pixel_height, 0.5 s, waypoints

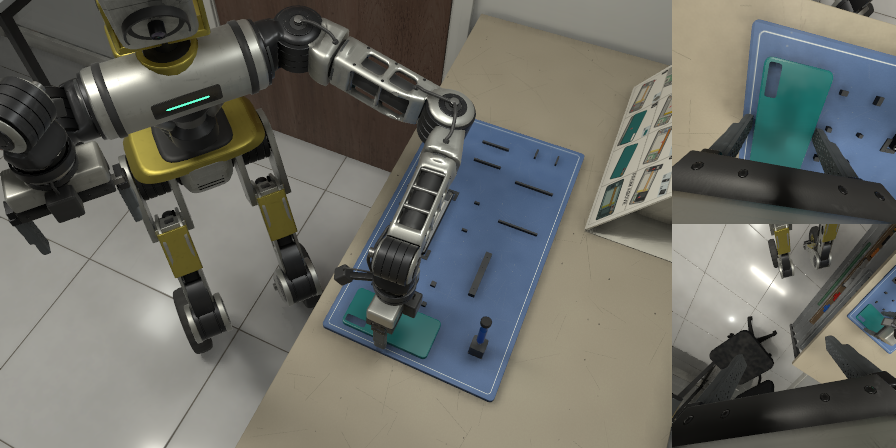R -347 677 450, 0 100 0, 92 0 40, 110. L 56 1035 476, 0 100 0, 46 0 89, 83. Base. Camera 1059, -3 83 55, 100 4 0

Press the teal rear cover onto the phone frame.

L390319024500500500491 B500500500
